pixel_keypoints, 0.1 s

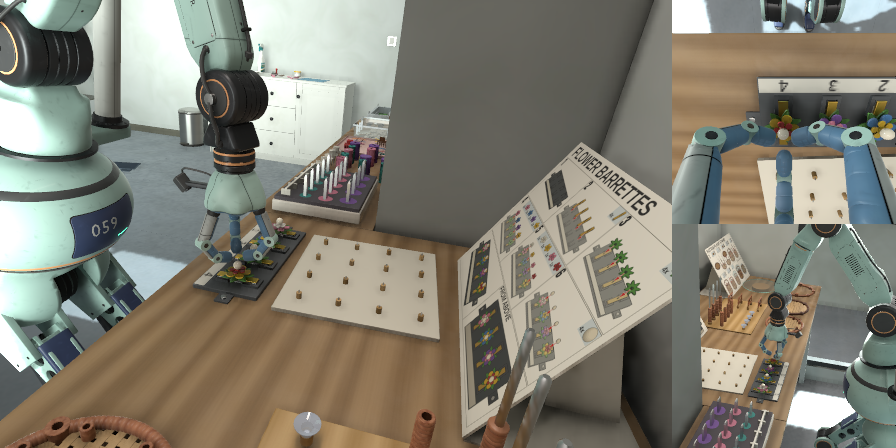R -160 54 661, -7 91 40, 69 -24 68, 20, tips 0 -18 132, 15 9 132, -15 9 133. Base. Camera 383, 8 -91 -41

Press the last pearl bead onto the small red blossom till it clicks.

R403404486387520475420505498t500486502i513507500m488507500
